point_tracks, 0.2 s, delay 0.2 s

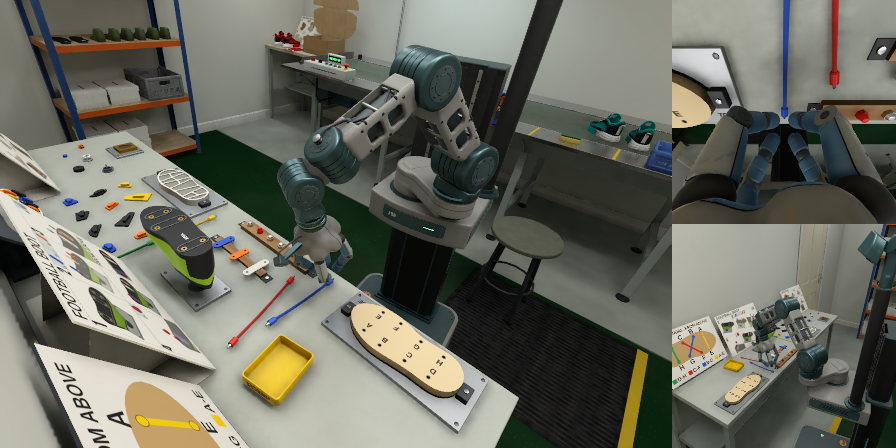R -23 100 813, 15 66 74, -5 -74 67, 24, tips 0 -21 158, 22 0 158, 0 21 158, -21 0 158. Base. Camera 609, 7 -82 -57
0: (315.2, 233.4, 0.724)
1: (325.6, 274.2, 0.798)
2: (324.9, 258.7, 0.828)
3: (0.000, -0.021, 0.158)
4: (0.022, 0.000, 0.158)
5: (0.000, 0.021, 0.158)
6: (-0.021, 0.000, 0.158)
base: (0.000, 0.000, 0.000)

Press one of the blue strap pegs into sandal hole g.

0: (314.9, 245.9, 0.743)
1: (324.5, 282.3, 0.821)
2: (324.2, 271.1, 0.842)
3: (0.000, -0.016, 0.157)
4: (0.015, 0.000, 0.157)
5: (0.000, 0.015, 0.157)
6: (-0.015, 0.000, 0.157)
